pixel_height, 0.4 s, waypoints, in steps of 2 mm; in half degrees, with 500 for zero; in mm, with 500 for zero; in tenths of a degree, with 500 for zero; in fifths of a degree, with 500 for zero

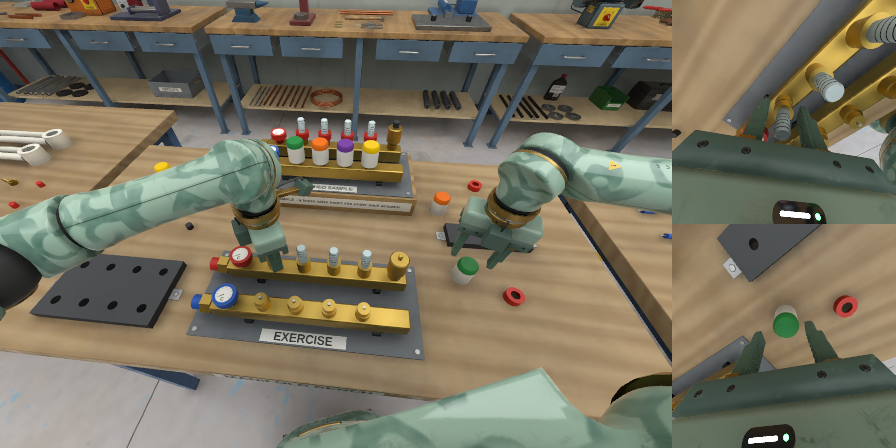R 270 422 274, -1 100 -1, 90 0 -44, 56. L -122 418 270, -2 100 1, 43 2 -90, 39. Base. Head -14 50. Camera 1381, 0 77 64, 100 0 0

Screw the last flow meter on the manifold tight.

R473254480 L273255482500476499500 B500500500
